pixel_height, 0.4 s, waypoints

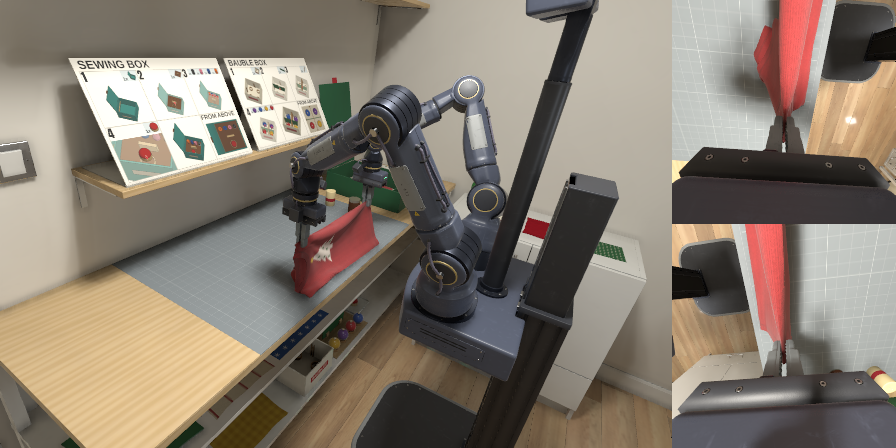R 158 527 1248, 1 100 0, -84 1 54, 6. L -45 526 929, -1 100 -1, 84 0 -54, 4. Base. Camera 684, 4 45 89, 100 -9 0

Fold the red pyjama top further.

R373199173500500500501 L309238174500500500497
